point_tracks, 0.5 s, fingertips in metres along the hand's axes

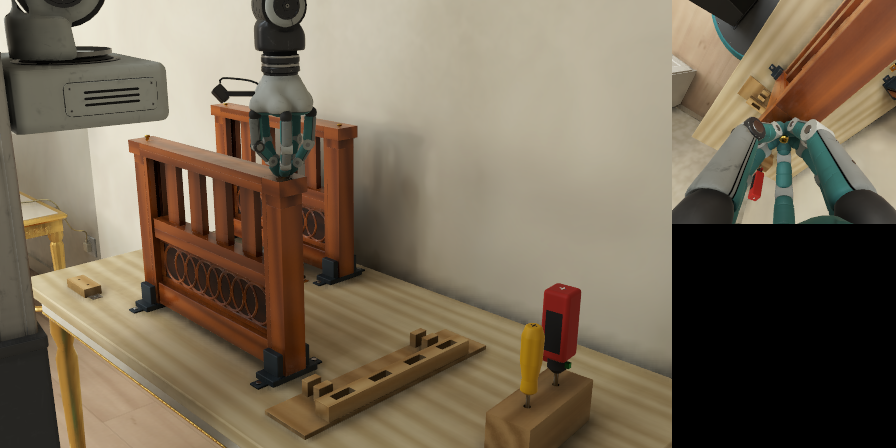R -85 -91 1234, 1 95 30, 87 -15 47, 0, tips 0 -9 145, 8 -2 146, 4 6 145, -4 6 145, -8 -3 145. Base. Camera 650, -1 -95 -30
0: (280.3, 91.3, 1.198)
1: (276.8, 167.1, 1.229)
2: (288.0, 165.6, 1.238)
3 thumb: (0.000, -0.009, 0.145)
4 index: (0.008, -0.002, 0.146)
5 middle: (0.004, 0.006, 0.145)
6 ring: (-0.004, 0.006, 0.145)
7 little: (-0.008, -0.003, 0.145)
base: (0.000, 0.000, 0.000)

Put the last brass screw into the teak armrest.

0: (280.4, 91.3, 1.198)
1: (275.8, 167.2, 1.228)
2: (289.2, 165.4, 1.239)
3 thumb: (0.000, -0.011, 0.145)
4 index: (0.009, -0.002, 0.146)
5 middle: (0.006, 0.008, 0.145)
6 ring: (-0.006, 0.008, 0.145)
7 little: (-0.010, -0.004, 0.145)
